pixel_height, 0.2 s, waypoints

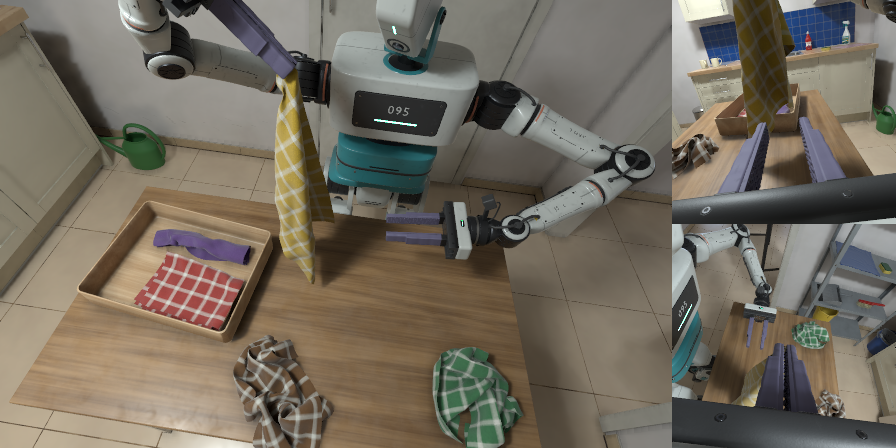R -56 250 454, 74 64 -22, -17 -14 -98, 3. L 164 622 456, -98 14 11, 11 0 99, 40. Base. Camera 800, 5 80 59, 100 -6 0

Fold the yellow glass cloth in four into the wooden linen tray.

R283064550500500500498 L379220179500497500500 B500500500
